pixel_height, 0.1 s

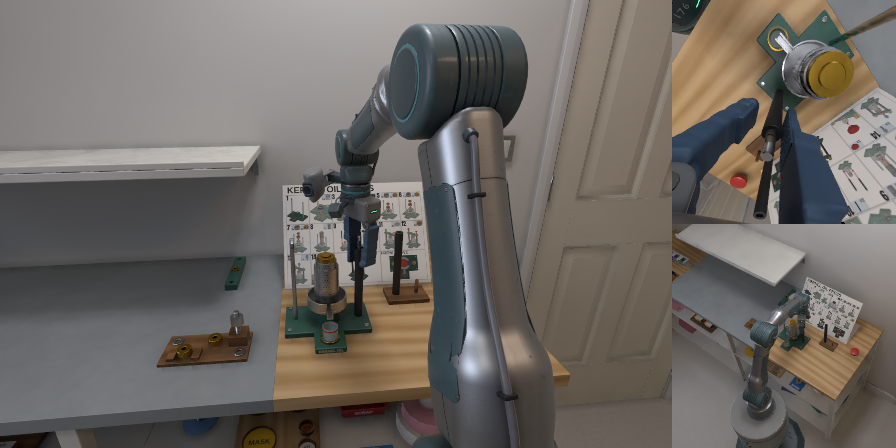R 42 350 730, 1 100 0, -58 0 82, 32. Base. Camera 515, 0 35 94, 100 1 0

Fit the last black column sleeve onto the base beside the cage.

R355235218500500500500 B500500500
